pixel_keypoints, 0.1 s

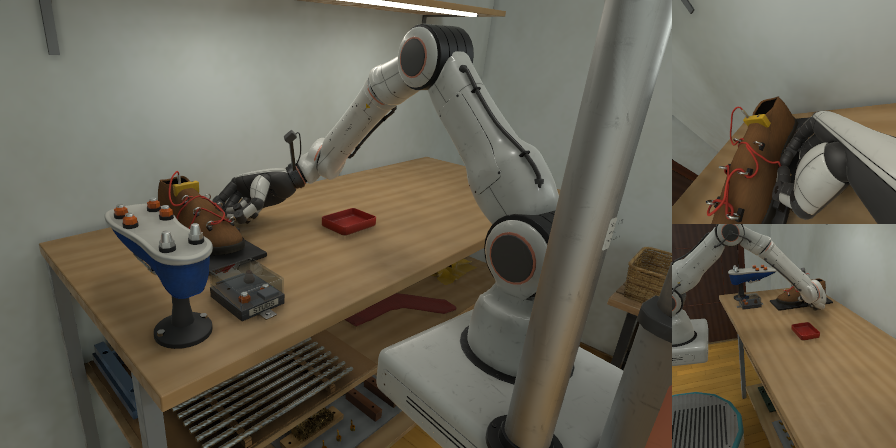R -265 -8 1065, -51 73 -45, -78 -17 60, 0, tips 24 55 155, 27 77 157, 9 63 93, -14 59 83, -30 58 75. Base. Camera 445, 4 -93 -37

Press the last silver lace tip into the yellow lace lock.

R419432500391487500386485500t501502499i500498499m500500503r499500501l500499502 B500500500
